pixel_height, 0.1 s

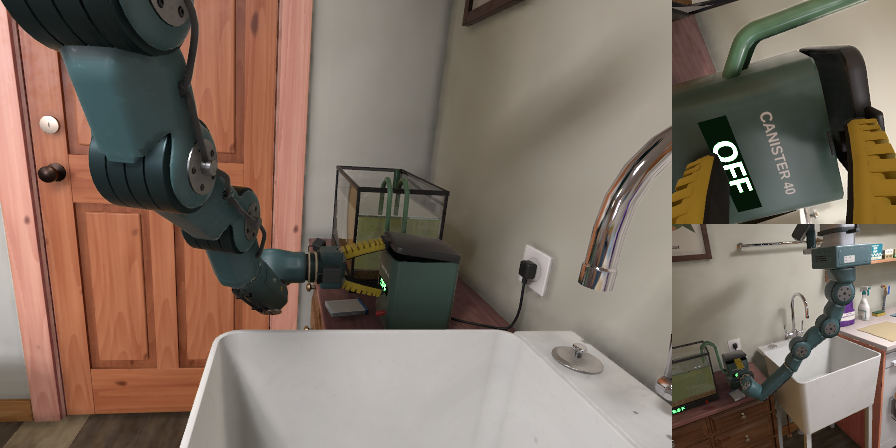R 120 302 794, 99 -2 11, -2 -100 0, 79. Base. Camera 426, 2 26 97, 100 -7 0

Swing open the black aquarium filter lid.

R382264131499500507499 B500500500
